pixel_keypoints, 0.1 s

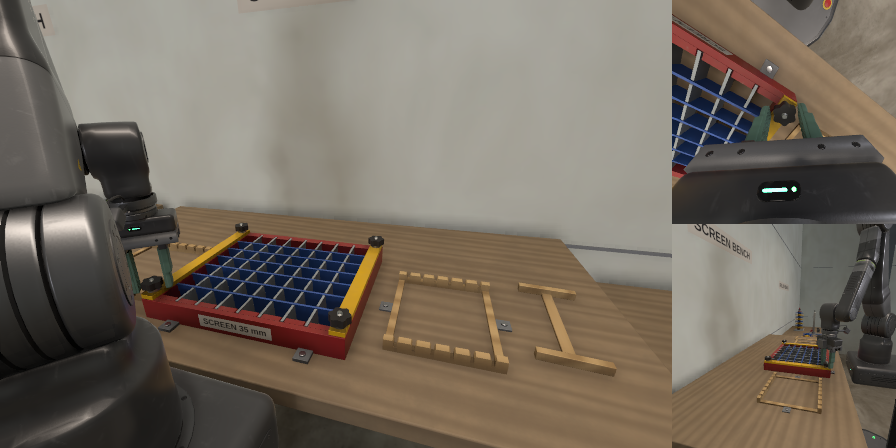R -314 99 548, 2 93 36, -93 15 -33, 39. Base. Camera 345, -2 -93 -36

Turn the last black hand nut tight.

R300486500324582489310586511 B500500500
